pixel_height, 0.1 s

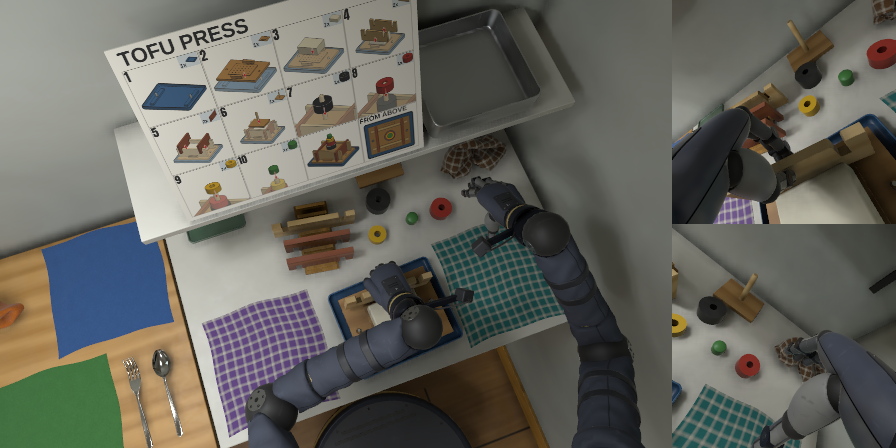R 303 1005 328, 0 100 0, -33 0 94, 96, tips 15 -12 123, 21 106 124, 4 106 125, -13 107 122, -28 104 102. L 120 1068 192, 0 100 0, 41 0 -91, 6, tips 12 -36 124, 20 -56 126, 7 -57 125, -10 -43 56, -22 -42 51. Base. Camera 1180, 1 96 30, 100 -1 0

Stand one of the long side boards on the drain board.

R478216175 L389286112501495500494t507469486i500518492m498516491r500500500l501501501
